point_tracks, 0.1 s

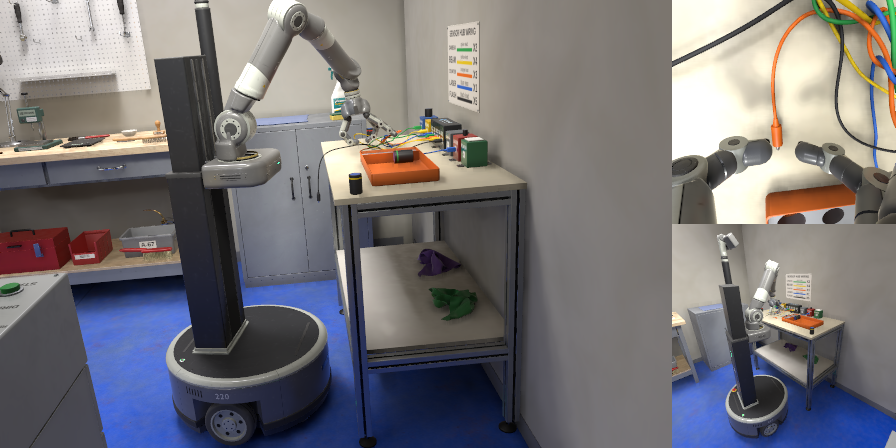R 104 -315 2194, 22 93 30, 97 -22 -6, 23, tips 0 -24 158, 30 125 157, 0 22 160, -30 125 157. Base. Camera 1274, -8 -95 -30
0: (355.2, 111.5, 2.158)
1: (356.4, 143.3, 2.195)
2: (367.1, 140.8, 2.193)
3: (0.000, -0.024, 0.158)
4: (0.030, 0.125, 0.157)
5: (0.000, 0.022, 0.160)
6: (-0.030, 0.125, 0.157)
base: (0.000, 0.000, 0.000)

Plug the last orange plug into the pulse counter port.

0: (355.3, 113.3, 2.160)
1: (356.4, 145.0, 2.197)
2: (367.2, 142.5, 2.195)
4: (0.030, 0.124, 0.157)
6: (-0.030, 0.124, 0.158)
